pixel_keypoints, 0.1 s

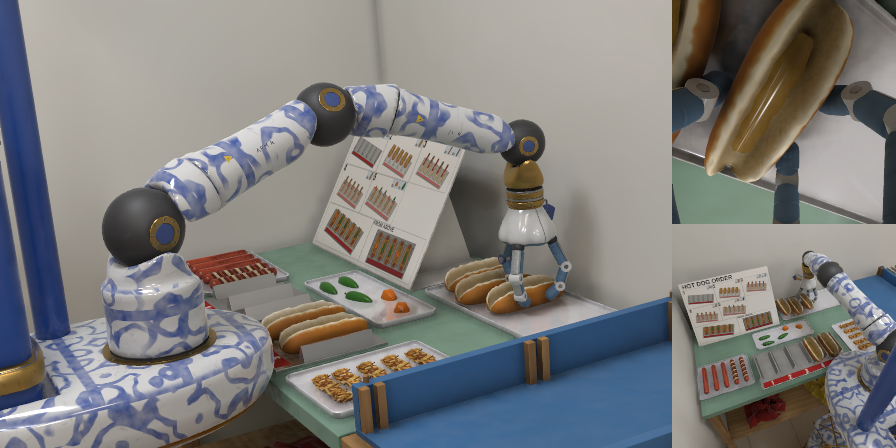R 320 114 1806, 10 97 23, 47 16 -87, 55, tips 0 -45 146, 25 17 144, -25 18 144. Base. Camera 609, -9 -97 -24

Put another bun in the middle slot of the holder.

R688497500683596495703607505t500515497i492492498m509492498 B500500500
